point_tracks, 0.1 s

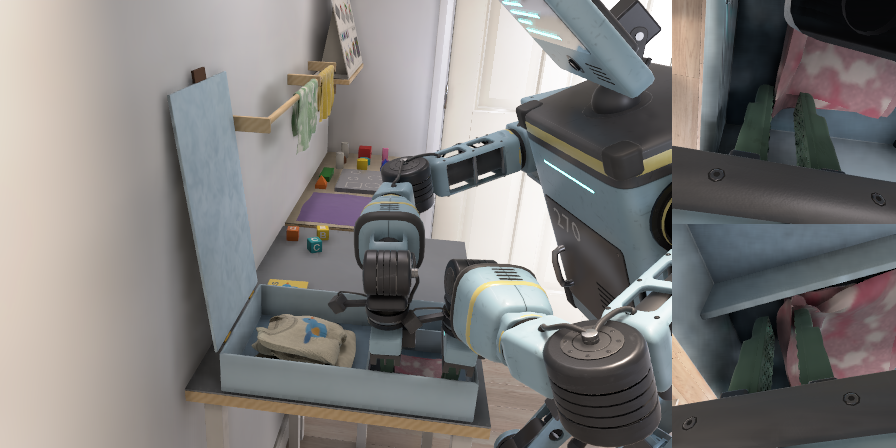R 87 257 994, 5 88 47, 15 -47 87, 18. L 186 268 984, -9 87 48, 14 -47 87, 18. Base. Camera 648, 4 -92 -38
0: (386.5, 318.1, 0.938)
1: (386.1, 383.5, 0.978)
2: (387.6, 367.9, 1.011)
10: (460.3, 327.4, 0.926)
11: (446.3, 376.0, 1.000)
12: (446.8, 392.1, 0.967)
base: (0.000, 0.000, 0.000)

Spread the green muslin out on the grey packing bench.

0: (386.4, 310.7, 0.936)
1: (385.9, 377.9, 0.972)
2: (387.6, 361.5, 1.008)
10: (461.2, 320.1, 0.921)
11: (447.7, 369.5, 0.996)
12: (448.3, 386.6, 0.960)
